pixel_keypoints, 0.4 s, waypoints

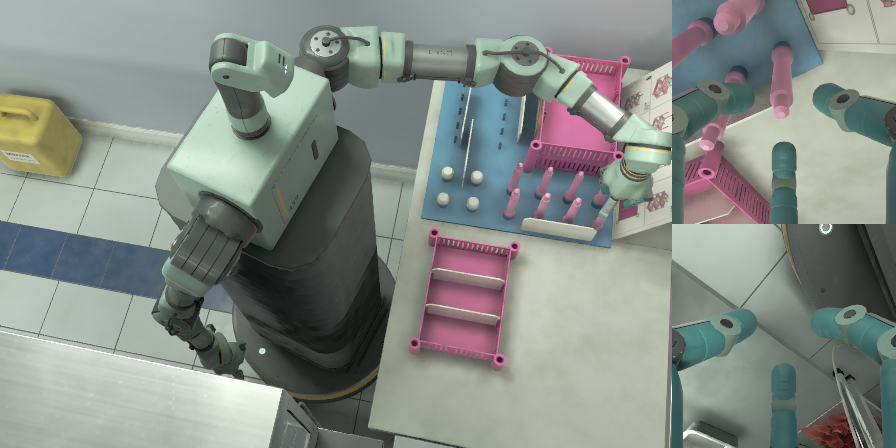R -286 393 1986, 9 32 94, 100 -2 -9, 40, tips 0 -28 147, 24 14 147, -24 14 147. L 592 -48 1500, 8 39 92, 98 12 -14, 43, tips 0 29 147, 26 -15 147, -26 -15 146. Base. Camera 2428, -8 -39 -92

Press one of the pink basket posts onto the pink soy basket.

R388697500387706500410706500t500500500m500500500 L785441526776479526763476523t500483498i482510498m517510498 B500500500
